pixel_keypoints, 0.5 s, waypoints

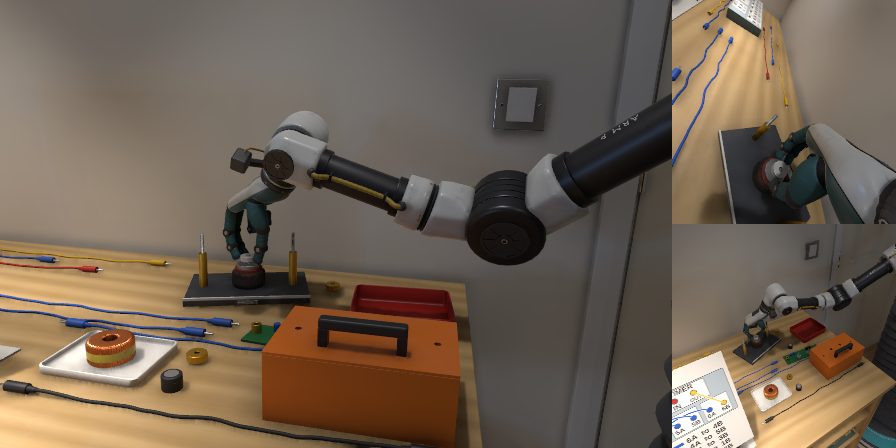R -147 49 846, -3 97 23, -77 -17 62, 29, tips 15 25 125, 24 68 126, 6 68 125, -10 40 63, -22 40 55. Base. Camera 1138, 3 -97 -23

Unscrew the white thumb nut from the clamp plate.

R411436499409548491414536506t500500500i500500500m500499500r500500503l500500504 B500501500
